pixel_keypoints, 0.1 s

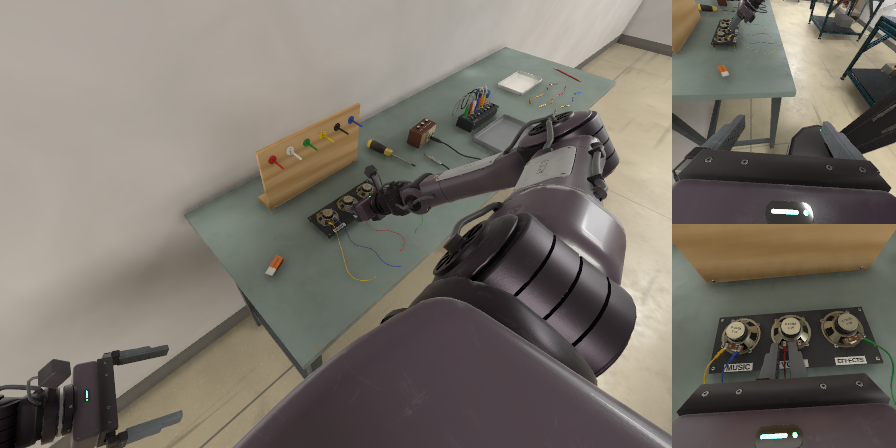R 55 -49 922, -48 6 88, 73 -52 44, 12. L -286 268 518, 73 6 68, 51 63 -59, 110. Camera 712, 0 -65 -76

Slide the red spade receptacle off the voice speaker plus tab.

R541467500514476503520471498 L238772500338793500324685500
